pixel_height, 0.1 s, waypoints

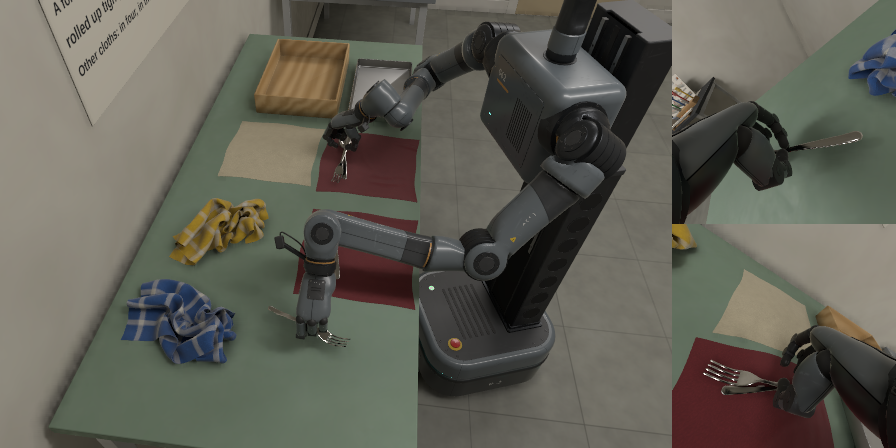R 24 905 1140, 0 100 0, -86 0 51, 8, tips 17 29 108, 25 63 109, 6 44 75, -13 40 66. L -50 925 560, -1 100 0, 10 0 100, 0, tips 17 -37 107, 24 -52 108, 6 -45 66, -13 -42 59. Base. Camera 963, 1 73 68, 100 -1 0

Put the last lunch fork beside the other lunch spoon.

R341147058500499501501t500500500i500500500m500500500r500500500 L308325045500501500501t501497499i500502498m500500500r500501500 B500500500
